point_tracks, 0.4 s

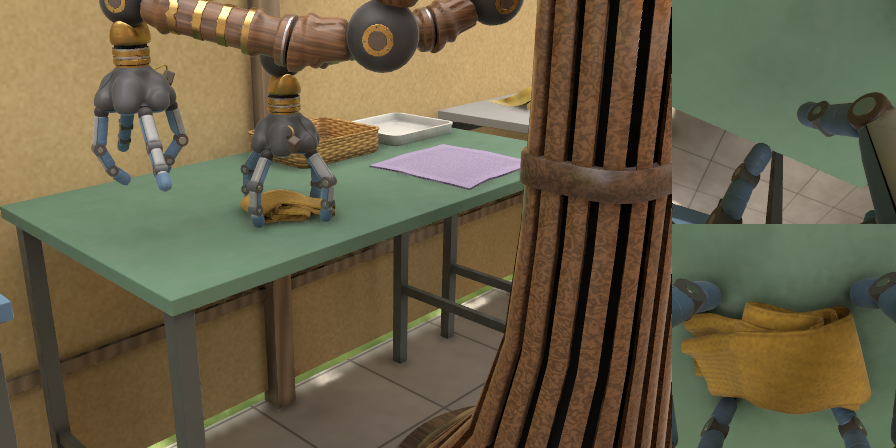R -91 -35 1460, 2 94 33, -83 -17 53, 153, tips 0 -85 179, 88 0 179, 0 88 179, -89 0 179. L -329 -89 1308, 2 95 33, 89 -16 43, 42, tips 0 31 179, 146 0 158, 0 -31 179, -144 0 160. Base. Camera 459, -2 -95 -33
0: (284.7, 142.8, 1.421)
1: (324.7, 211.7, 1.415)
2: (251.9, 197.6, 1.506)
3: (0.000, -0.085, 0.179)
4: (0.088, 0.000, 0.179)
5: (0.000, 0.088, 0.179)
6: (-0.089, 0.000, 0.179)
10: (135.1, 101.0, 1.269)
11: (160.1, 168.7, 1.321)
12: (123.9, 173.5, 1.295)
13: (0.000, 0.031, 0.179)
14: (0.146, 0.000, 0.158)
15: (0.000, -0.031, 0.179)
16: (-0.144, 0.000, 0.160)
base: (0.000, 0.000, 0.000)

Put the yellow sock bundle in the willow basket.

0: (285.1, 143.8, 1.422)
1: (319.4, 211.6, 1.422)
2: (257.4, 199.6, 1.500)
3: (0.000, -0.077, 0.179)
4: (0.068, 0.000, 0.178)
5: (0.000, 0.069, 0.179)
6: (-0.070, 0.000, 0.178)
10: (135.1, 101.0, 1.269)
11: (160.1, 168.7, 1.321)
12: (123.8, 173.5, 1.295)
13: (0.000, 0.030, 0.179)
16: (-0.147, 0.000, 0.157)
